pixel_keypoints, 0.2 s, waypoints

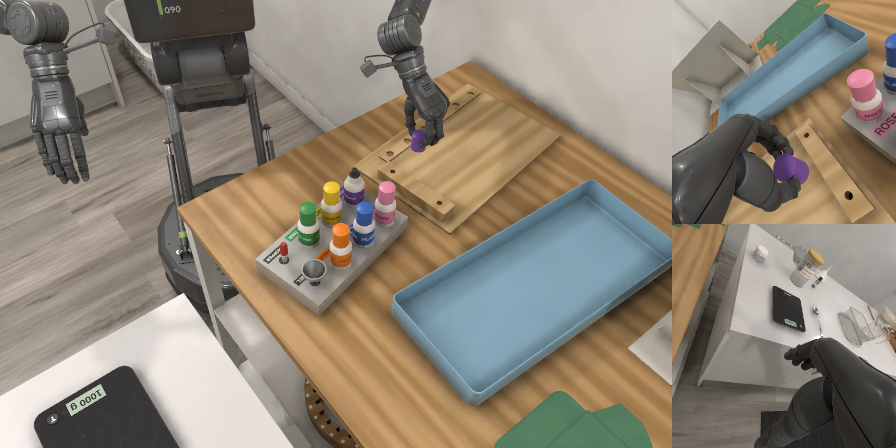R -449 -127 1098, -1 64 77, 22 75 -62, 96, tips 15 -12 123, 21 106 124, 4 106 125, -13 107 122, -28 104 102. L 184 -192 1360, 0 64 77, -63 -60 50, 26, tips 15 -25 124, 24 -66 125, 7 -66 125, -10 -43 56, -22 -42 51. Base. Camera 1081, 0 -64 -77

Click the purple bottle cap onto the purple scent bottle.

R225312500249360500246426500 L565310477556370477565383481t500492498i499503499m500505498r500501500l500500500 B500500500
